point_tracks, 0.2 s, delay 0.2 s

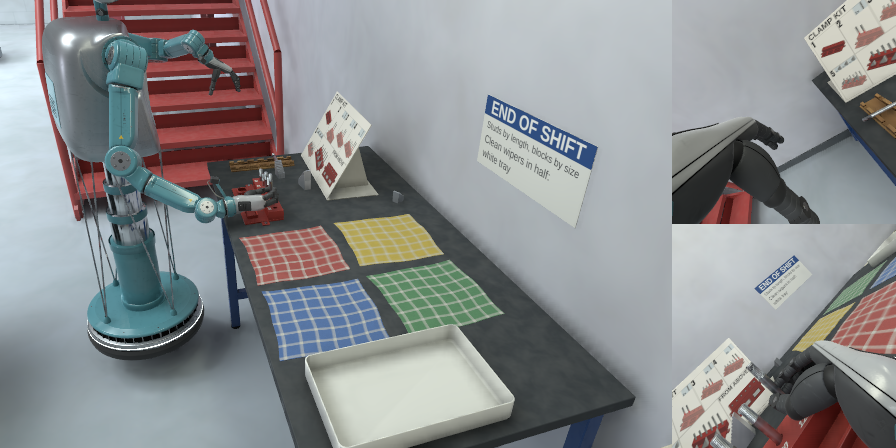R -215 -109 1731, 48 -42 77, 87 25 -41, 7, tips 16 36 124, 21 59 125, 4 59 125. L -451 -541 2141, -2 87 49, -84 25 -49, 96, tips 15 12 123, 21 -106 124, 4 -106 125. Base. Camera 834, 2 -87 -49
0: (246.9, 203.9, 1.638)
1: (266.0, 188.8, 1.736)
2: (272.8, 190.7, 1.725)
3: (0.016, 0.036, 0.124)
4: (0.021, 0.059, 0.125)
5: (0.004, 0.059, 0.125)
10: (221.2, 59.3, 2.082)
11: (210.0, 91.5, 2.113)
12: (236.9, 87.8, 2.169)
13: (0.015, 0.012, 0.123)
14: (0.021, -0.106, 0.124)
15: (0.004, -0.106, 0.125)
base: (0.000, 0.000, 0.000)

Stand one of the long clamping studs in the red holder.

0: (247.0, 204.9, 1.640)
1: (266.9, 190.0, 1.737)
2: (272.0, 191.4, 1.728)
3: (0.017, 0.045, 0.121)
4: (0.021, 0.053, 0.123)
5: (0.005, 0.057, 0.124)
